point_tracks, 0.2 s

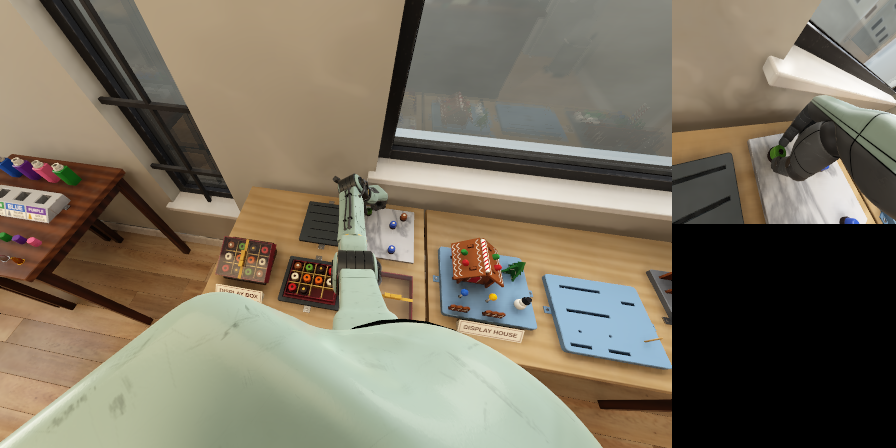R 138 -63 1088, 0 56 83, 82 -48 32, 10, tips 19 35 149, 21 76 151, 8 52 89, -13 48 80. Base. Head 44 56. Camera 915, 0 -56 -83
0: (372.0, 188.3, 0.988)
1: (365.7, 209.4, 1.083)
2: (371.4, 206.1, 1.093)
3: (0.019, 0.035, 0.149)
4: (0.021, 0.076, 0.151)
5: (0.008, 0.052, 0.089)
6: (-0.013, 0.048, 0.080)
base: (0.000, 0.000, 0.000)
head: (0.767, 0.979)

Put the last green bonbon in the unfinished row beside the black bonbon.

0: (372.0, 188.1, 0.987)
1: (366.7, 208.7, 1.084)
2: (370.5, 206.5, 1.090)
3: (0.020, 0.040, 0.148)
4: (0.022, 0.069, 0.149)
5: (0.008, 0.052, 0.085)
6: (-0.013, 0.048, 0.076)
head: (0.764, 0.979)
